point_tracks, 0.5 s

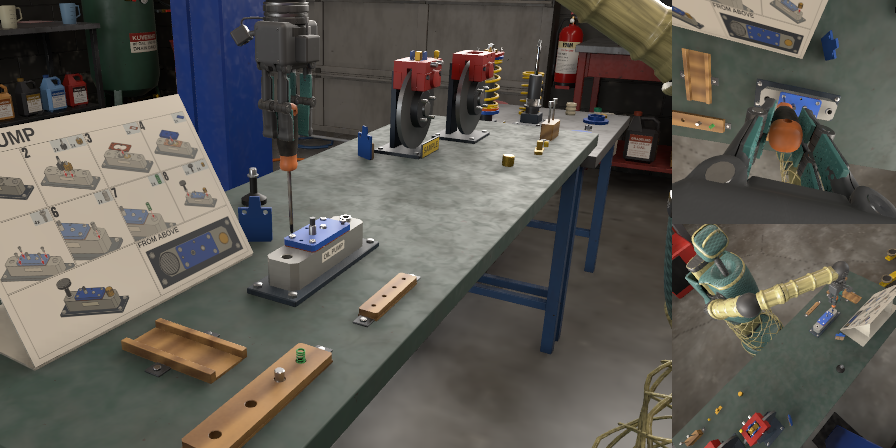R -72 -148 965, -1 93 36, 59 -28 76, 31. Camera 453, 0 -93 -36
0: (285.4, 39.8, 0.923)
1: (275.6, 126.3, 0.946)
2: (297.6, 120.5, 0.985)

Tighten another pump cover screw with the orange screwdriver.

0: (285.3, 40.5, 0.920)
1: (292.2, 127.1, 0.945)
2: (282.0, 121.4, 0.981)
